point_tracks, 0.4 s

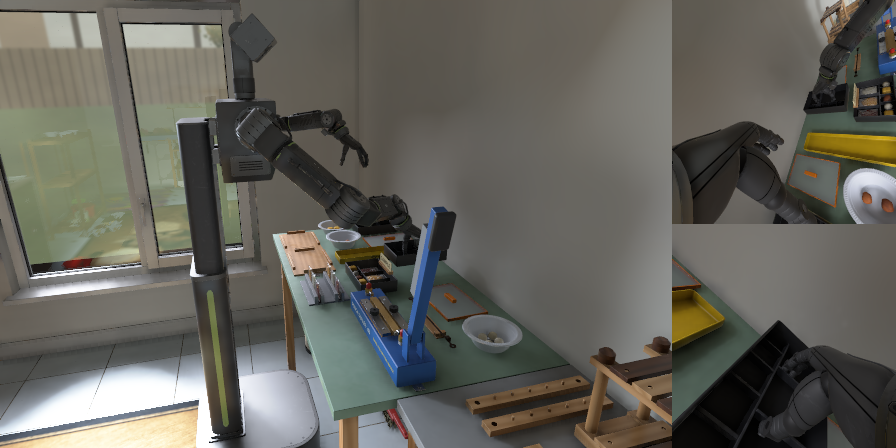R 275 98 1488, 2 95 32, 97 -10 22, 59, tips 13 5 105, 20 76 106, 6 76 105, -8 34 48, -18 34 44. L 67 -238 1699, 2 95 32, -90 -12 42, 81, tips 13 10 103, 18 -89 104, 3 -90 105, -11 -90 102, -24 -88 86. Base. Camera 652, -2 -95 -32
0: (415.1, 218.4, 1.450)
1: (403.2, 252.4, 1.479)
2: (424.3, 249.9, 1.497)
3: (0.013, 0.005, 0.105)
4: (0.020, 0.076, 0.106)
5: (0.006, 0.076, 0.105)
6: (-0.008, 0.034, 0.048)
7: (-0.018, 0.034, 0.044)
10: (351.6, 132.6, 1.661)
11: (340.4, 162.4, 1.720)
12: (363.5, 164.0, 1.678)
13: (0.013, 0.010, 0.103)
14: (0.018, -0.089, 0.104)
15: (0.003, -0.090, 0.105)
16: (-0.011, -0.090, 0.102)
17: (-0.024, -0.088, 0.086)
base: (0.000, 0.000, 0.000)

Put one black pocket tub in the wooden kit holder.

0: (396.0, 199.5, 1.449)
1: (387.5, 234.4, 1.472)
2: (402.3, 231.1, 1.502)
3: (0.014, 0.020, 0.105)
4: (0.020, 0.069, 0.106)
5: (0.005, 0.068, 0.105)
7: (-0.018, 0.035, 0.043)
10: (351.6, 132.6, 1.661)
11: (340.3, 162.4, 1.720)
12: (363.5, 164.0, 1.678)
